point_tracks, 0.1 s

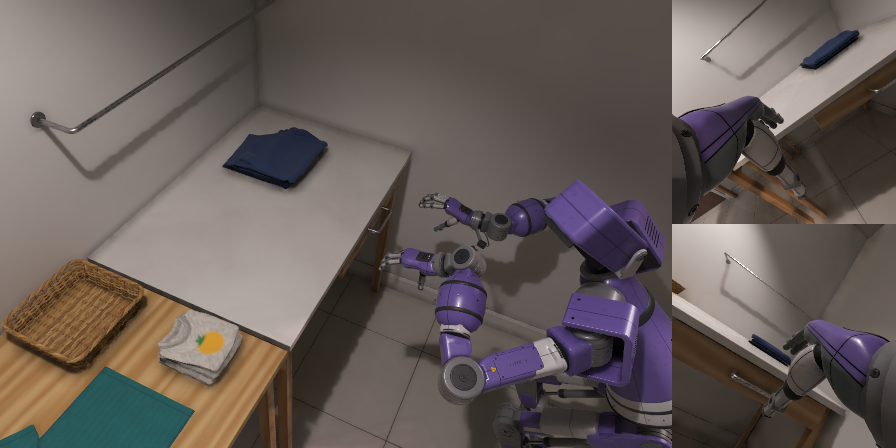R 314 -25 1780, -75 19 64, -51 -77 -37, 92, tips 15 -7 124, 21 100 126, 4 101 126, -13 101 122. L 188 140 1487, -32 58 75, 82 57 -9, 96, tips 15 12 123, 21 -106 124, 4 -106 126, -13 -106 122. Base. Camera 2032, 5 -72 -69
0: (461.6, 208.1, 1.703)
1: (436.7, 228.5, 1.800)
2: (421.6, 202.2, 1.759)
3: (0.015, -0.007, 0.124)
4: (0.021, 0.100, 0.126)
5: (0.004, 0.101, 0.126)
6: (-0.013, 0.101, 0.122)
10: (421.4, 250.1, 1.396)
11: (419.7, 285.5, 1.481)
12: (385.2, 261.3, 1.492)
13: (0.015, 0.012, 0.123)
14: (0.021, -0.106, 0.124)
15: (0.004, -0.106, 0.126)
16: (-0.013, -0.106, 0.122)
base: (0.000, 0.000, 0.000)

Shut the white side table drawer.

0: (464.9, 207.6, 1.696)
1: (440.0, 228.5, 1.795)
2: (424.5, 201.2, 1.752)
3: (0.016, -0.010, 0.124)
4: (0.021, 0.104, 0.125)
5: (0.004, 0.104, 0.126)
6: (-0.013, 0.105, 0.122)
10: (421.4, 249.9, 1.396)
11: (419.7, 285.3, 1.481)
12: (385.3, 261.2, 1.492)
13: (0.015, 0.012, 0.124)
